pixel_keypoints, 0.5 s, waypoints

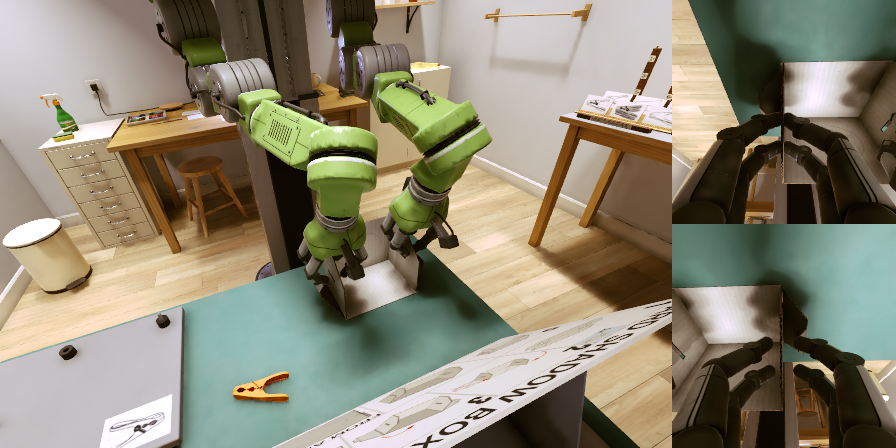R -9 78 562, -7 59 81, -92 27 -27, 21, tips 18 -19 147, 18 18 146, -18 19 146, -18 -19 146. L 132 36 598, -5 57 82, -94 25 -24, 0, tips 18 4 146, 18 -8 146, -18 -7 146, -18 5 145. Base. Camera 467, -7 -82 -56

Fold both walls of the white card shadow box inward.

R493504502508554506472572491t500485500i500516500m500515501r500485500 L584469501562529500571525500t500479487i500531480m500529482r500474485 B500500500
